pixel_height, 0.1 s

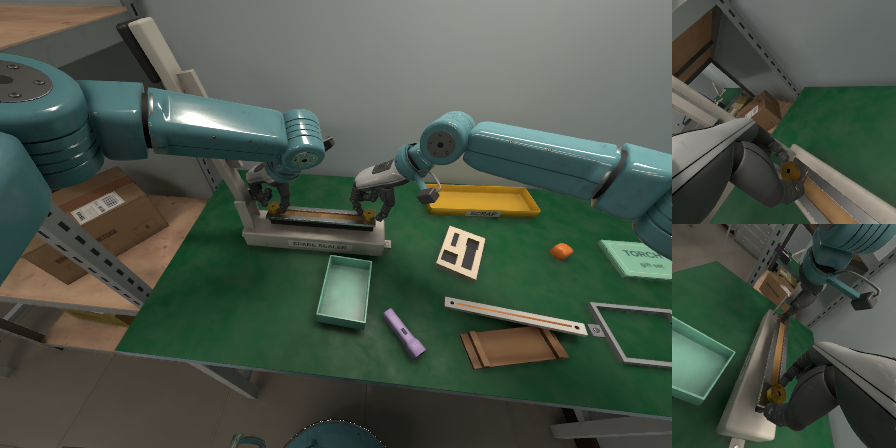R 74 402 389, 2 100 0, -90 2 43, 17, tips 17 24 124, 16 68 125, 7 45 63. L -142 402 412, 0 100 0, 90 0 -43, 20, tips 16 -23 124, 16 -72 125, 7 -44 69. Base. Camera 511, 0 75 66, 100 0 0

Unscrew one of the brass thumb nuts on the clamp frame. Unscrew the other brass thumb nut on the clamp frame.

R368212109500541501501t499499500i499501500m500499506 L272204109500541500499t499500500i500501500m499500505 B500500500
